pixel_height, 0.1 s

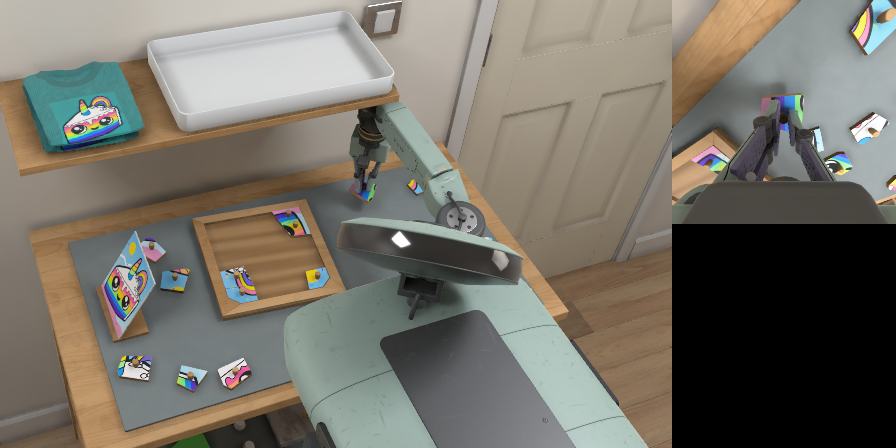R 196 1387 1512, 1 100 1, 97 -1 -26, 9. Base. Camera 1463, 7 71 70, 100 -9 0

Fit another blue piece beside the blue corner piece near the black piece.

R341188077499523501497 B500500500
